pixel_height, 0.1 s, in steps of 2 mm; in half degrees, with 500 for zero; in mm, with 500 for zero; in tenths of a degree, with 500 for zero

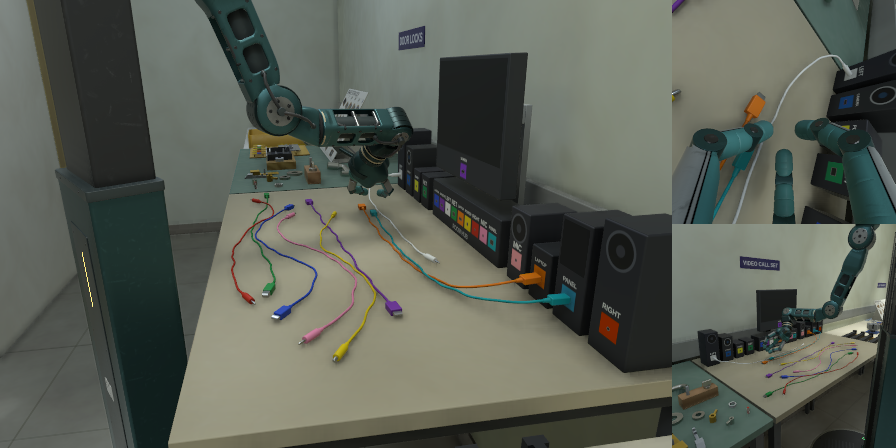R 85 293 1216, 13 63 77, 92 -36 14, 26, tips 0 -21 152, 19 11 153, -19 11 152. Base. Camera 1210, -1 30 95, 100 3 0

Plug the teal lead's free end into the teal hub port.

R374194454502484498501t500500500i500500500m499500501 B500500500
